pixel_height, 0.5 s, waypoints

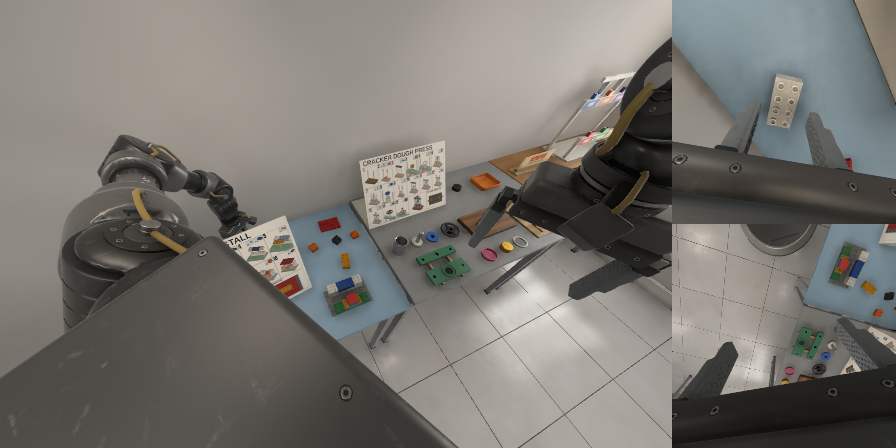R 247 256 151, 0 100 0, -78 0 62, 110. L -387 752 546, 0 100 0, -33 0 -95, 51. Base. Camera 806, 0 77 64, 100 0 0

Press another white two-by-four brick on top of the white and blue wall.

R523260550 L243242030500500500500 B500500500
